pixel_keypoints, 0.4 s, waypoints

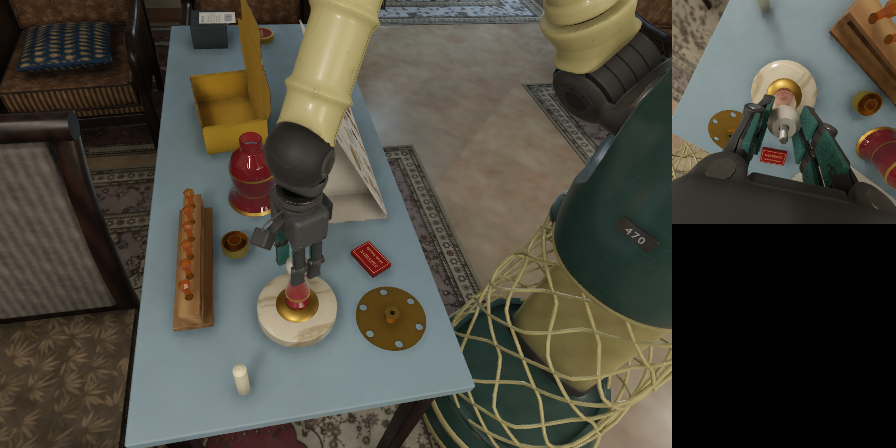R -62 63 717, -8 65 75, -55 -66 52, 36. Base. Camera 747, 7 -65 -76

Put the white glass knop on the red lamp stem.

R462487509464566521458553495
